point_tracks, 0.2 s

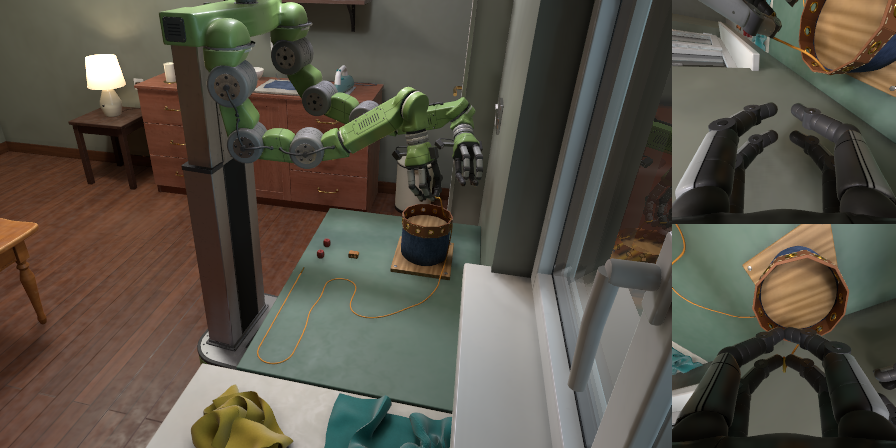R 255 -78 1397, 22 94 24, 65 -33 68, 0, tips 18 -6 146, 18 7 146, -18 8 146, -18 -9 146. L 385 -130 1445, 0 86 -51, -3 51 86, 14, tips 18 15 146, 18 -15 147, -18 -15 146, -18 15 146. Base. Camera 1638, 0 -87 -49
0: (419.1, 152.5, 1.368)
1: (425.2, 196.0, 1.391)
2: (429.0, 193.9, 1.404)
3: (0.018, -0.006, 0.146)
4: (0.018, 0.007, 0.146)
5: (-0.018, 0.008, 0.146)
6: (-0.018, -0.009, 0.146)
10: (464.2, 144.7, 1.506)
11: (468.2, 181.0, 1.460)
12: (471.3, 174.0, 1.430)
13: (0.018, 0.015, 0.146)
14: (0.018, -0.015, 0.147)
15: (-0.018, -0.015, 0.146)
16: (-0.018, 0.015, 0.146)
base: (0.000, 0.000, 0.000)

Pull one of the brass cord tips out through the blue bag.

0: (420.6, 154.0, 1.369)
1: (426.3, 197.3, 1.394)
2: (431.5, 195.1, 1.404)
3: (0.018, -0.004, 0.145)
4: (0.018, 0.004, 0.145)
5: (-0.018, 0.003, 0.144)
6: (-0.018, -0.004, 0.144)
10: (464.3, 144.7, 1.506)
11: (468.2, 181.0, 1.460)
12: (471.3, 174.0, 1.430)
14: (0.018, -0.015, 0.146)
15: (-0.018, -0.015, 0.147)
